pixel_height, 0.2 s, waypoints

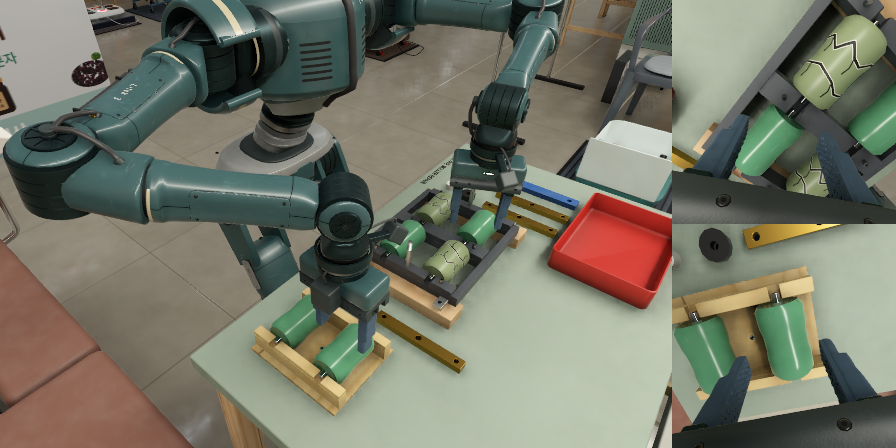R 7 511 409, 0 100 0, 76 0 -65, 64. L 243 498 639, 0 100 0, -97 0 23, 64. Base. Camera 600, 0 62 78, 100 1 0

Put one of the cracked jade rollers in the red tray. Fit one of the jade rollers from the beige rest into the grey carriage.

R343328088 L459231099499529500500 B499500500
